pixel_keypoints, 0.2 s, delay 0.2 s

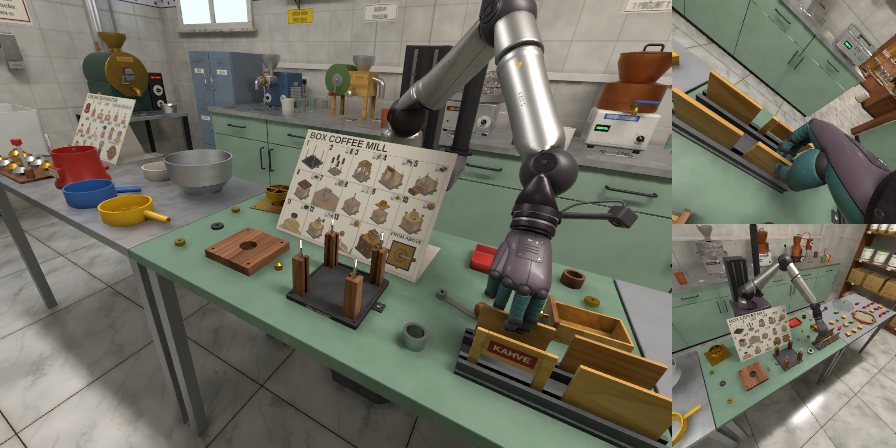R 279 150 478, -4 90 44, -50 37 -79, 2, tips 15 38 124, 23 55 125, 7 55 125, -10 40 59, -21 39 54. Base. Camera 419, 4 -89 -45

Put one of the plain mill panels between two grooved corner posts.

R708528479681624478681634485t501509497i499496499m499494497r500500500l501498501 B500500500
